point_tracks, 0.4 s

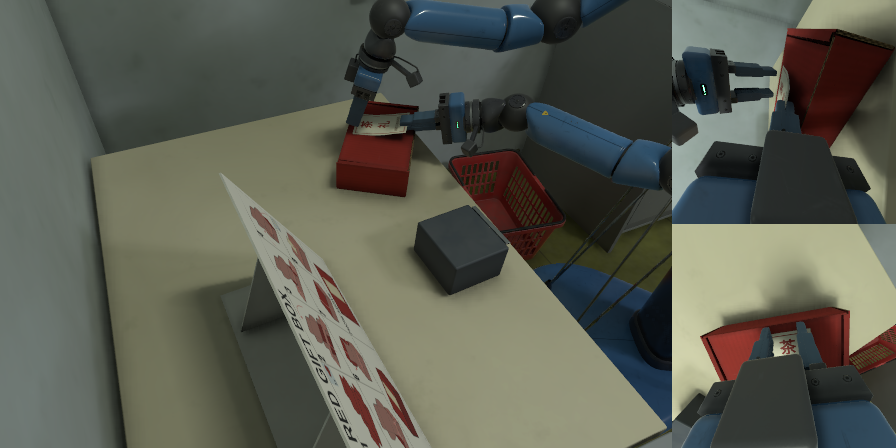R 42 -236 1121, -25 64 73, 19 -71 68, 36. L 150 -216 1113, -95 3 30, 24 71 67, 0. Base. Camera 1537, 0 -70 -72
0: (371.6, 64.6, 1.033)
1: (352.4, 120.1, 1.102)
2: (356.7, 105.4, 1.140)
10: (463.3, 116.4, 1.077)
11: (406.0, 125.6, 1.120)
12: (404.6, 117.6, 1.107)
base: (0.000, 0.000, 0.000)

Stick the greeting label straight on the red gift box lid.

0: (371.2, 72.5, 1.046)
1: (352.2, 126.9, 1.114)
2: (356.5, 112.2, 1.152)
10: (463.2, 116.6, 1.077)
11: (406.4, 128.1, 1.124)
12: (404.2, 115.4, 1.103)
